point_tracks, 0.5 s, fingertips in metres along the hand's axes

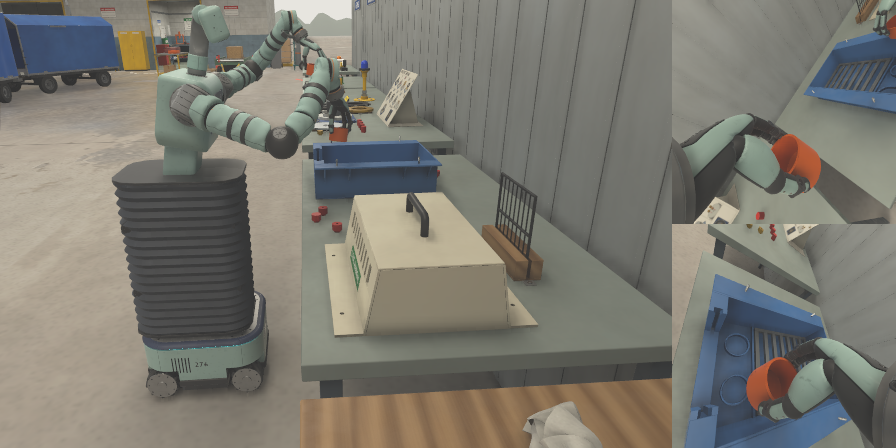R 8 -305 1569, -9 97 24, 64 -13 76, 54, tips 13 7 104, 18 73 106, 4 73 106. L -90 -638 1949, 3 93 36, -97 -6 21, 54, tips 13 -7 105, 17 -73 105, 3 -74 105. Base. Camera 507, -2 -93 -37
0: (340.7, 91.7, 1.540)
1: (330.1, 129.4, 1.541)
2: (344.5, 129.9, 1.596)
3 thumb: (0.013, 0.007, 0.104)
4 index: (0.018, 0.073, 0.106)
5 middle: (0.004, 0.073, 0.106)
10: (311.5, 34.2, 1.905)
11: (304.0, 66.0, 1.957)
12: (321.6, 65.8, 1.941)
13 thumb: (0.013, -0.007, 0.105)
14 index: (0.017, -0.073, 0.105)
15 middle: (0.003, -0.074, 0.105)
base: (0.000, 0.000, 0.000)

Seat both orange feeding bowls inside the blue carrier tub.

0: (341.4, 117.2, 1.574)
1: (332.5, 154.0, 1.579)
2: (343.6, 153.8, 1.624)
3 thumb: (0.014, 0.023, 0.103)
4 index: (0.017, 0.062, 0.105)
5 middle: (0.003, 0.066, 0.104)
10: (311.4, 34.1, 1.905)
11: (305.7, 66.0, 1.955)
12: (319.7, 65.8, 1.943)
13 thumb: (0.013, -0.025, 0.103)
14 index: (0.017, -0.062, 0.105)
15 middle: (0.004, -0.068, 0.105)
